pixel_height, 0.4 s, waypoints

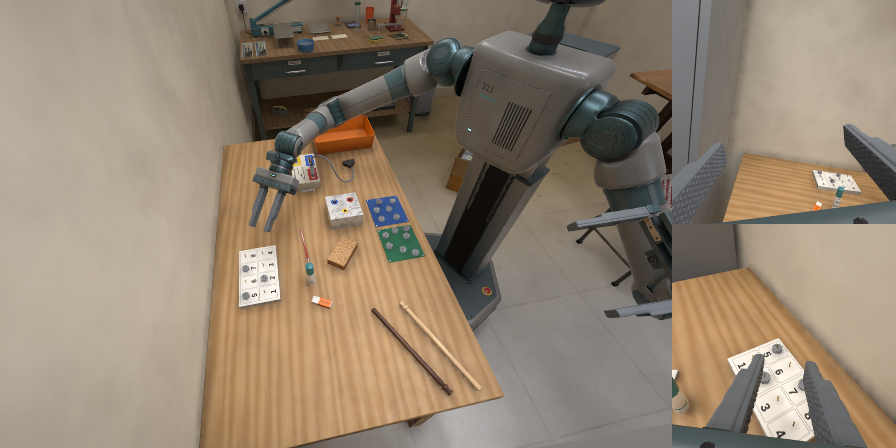R -241 683 582, -33 57 -75, -90 4 43, 43. L 402 412 256, -99 7 -13, -14 -34 93, 128. Base. Camera 864, -2 76 65, 100 2 0

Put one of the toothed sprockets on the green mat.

R240258077517529494500 L597266452500500500500 B500500500
